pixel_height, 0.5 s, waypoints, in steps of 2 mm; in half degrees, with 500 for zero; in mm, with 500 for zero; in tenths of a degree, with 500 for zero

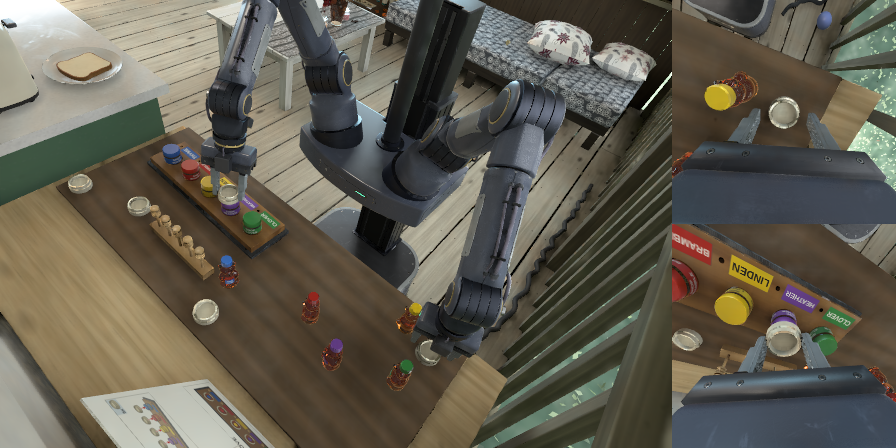R -162 693 666, -4 98 -20, 98 0 -19, 50. L 298 742 337, 5 99 11, 90 0 -44, 68. Base. Camera 1577, 10 75 65, 99 -13 0

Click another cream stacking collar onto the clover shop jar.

R228192439500500500488 L431347411 B500500500
